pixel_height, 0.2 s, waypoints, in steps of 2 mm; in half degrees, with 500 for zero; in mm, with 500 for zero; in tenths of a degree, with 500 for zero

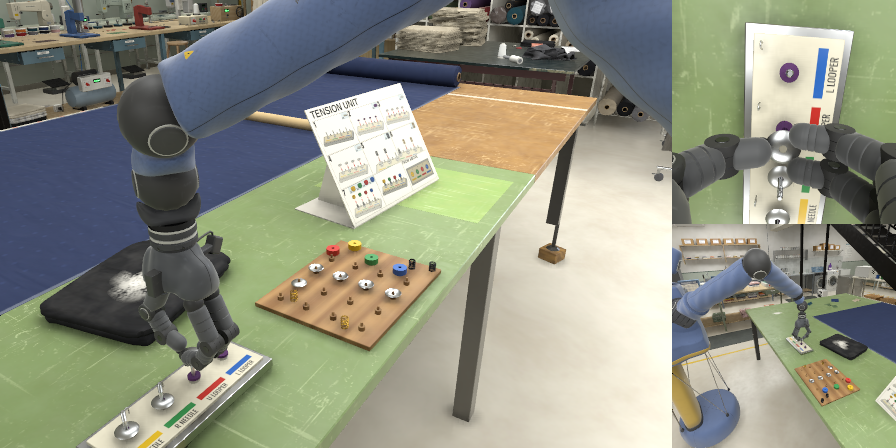R -207 499 622, 0 100 0, 86 0 -51, 12, tips 0 -21 160, 15 13 161, -15 13 161. Base. Camera 1422, 0 43 90, 100 0 0

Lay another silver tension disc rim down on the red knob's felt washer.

R190353460500500500488t500504498i500496498m500496498
